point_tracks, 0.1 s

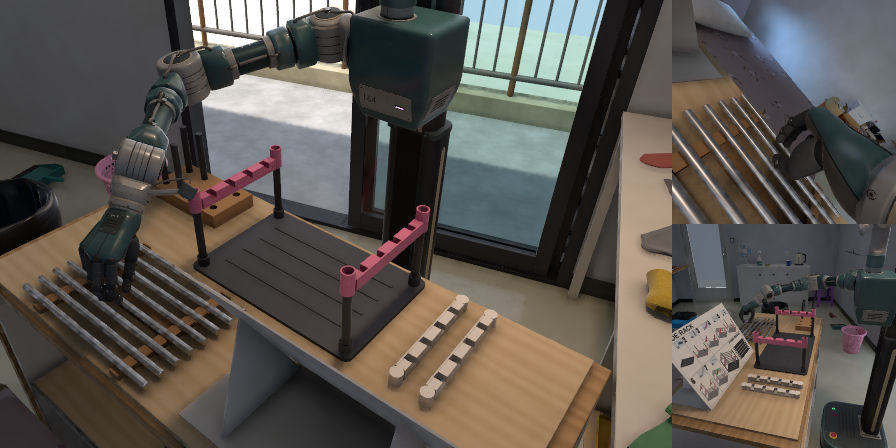R -369 114 974, -9 90 43, -27 40 -88, 17, tips 16 31 124, 23 64 125, 7 63 125, -10 40 65, -21 39 59. Base. Camera 1536, 2 -82 -58
0: (113.4, 227.0, 0.922)
1: (125.4, 284.3, 0.991)
2: (112.3, 295.2, 0.958)
3: (0.016, 0.031, 0.124)
4: (0.023, 0.064, 0.125)
5: (0.007, 0.063, 0.125)
6: (-0.010, 0.040, 0.065)
7: (-0.021, 0.039, 0.059)
base: (0.000, 0.000, 0.000)

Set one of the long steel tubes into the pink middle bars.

0: (97.4, 236.9, 0.921)
1: (107.2, 295.9, 0.983)
2: (95.3, 303.0, 0.961)
3: (0.016, 0.036, 0.123)
4: (0.023, 0.060, 0.124)
5: (0.006, 0.061, 0.123)
7: (-0.021, 0.039, 0.058)
